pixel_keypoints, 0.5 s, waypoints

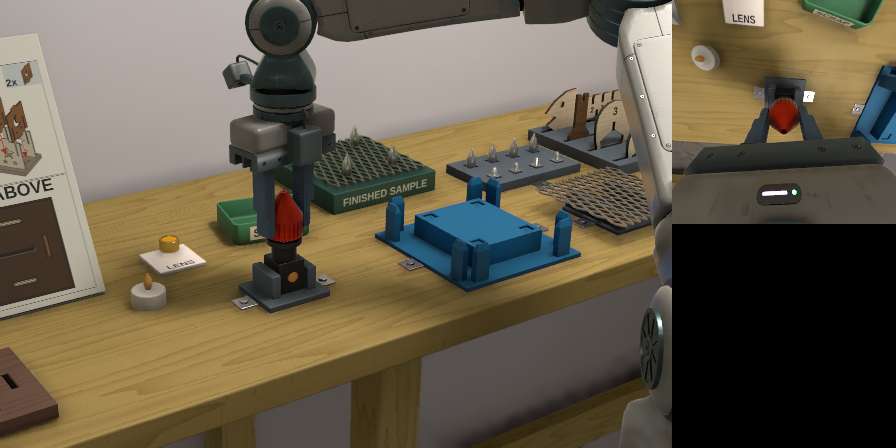R -57 -5 1226, -1 92 39, 73 -26 63, 40. Camera 576, 1 -92 -40

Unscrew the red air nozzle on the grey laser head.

R448335500434509490462475509
